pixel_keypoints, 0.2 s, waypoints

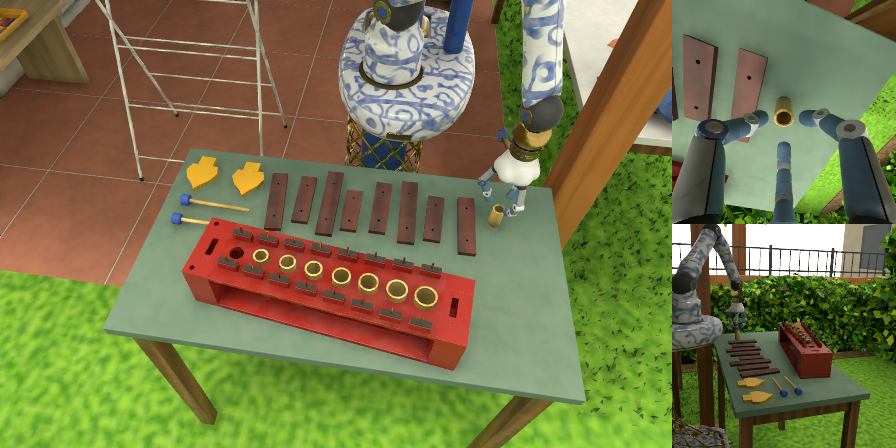R 377 -53 1069, 0 61 79, 94 28 -22, 41, tips 0 -29 147, 25 14 147, -25 14 146. Base. Camera 901, 0 -61 -79

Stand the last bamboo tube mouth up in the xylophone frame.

R678416515651466513674476514t500504499i496498499m503498500 B500500500
